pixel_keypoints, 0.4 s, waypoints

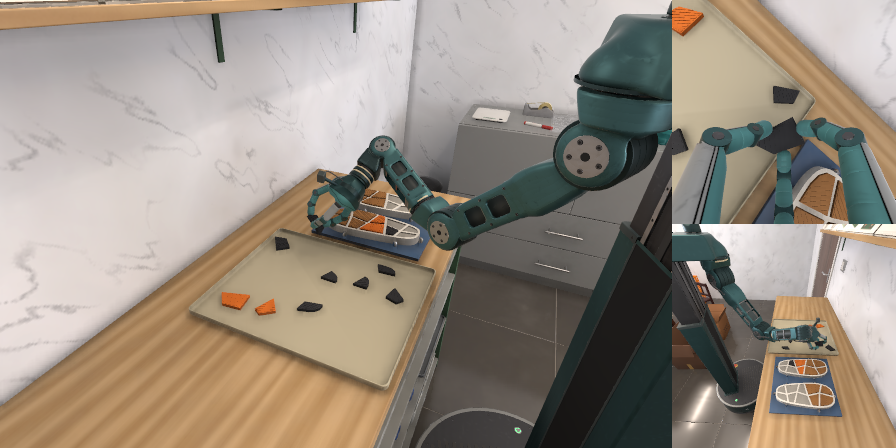R -48 -13 1052, -66 58 47, 18 -48 86, 36, tips 0 -25 152, 22 13 152, -24 14 152. Base. Camera 622, 1 -86 -51

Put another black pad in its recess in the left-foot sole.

R531454517489484517489466492t500506497i492496497m509495496 B500500501
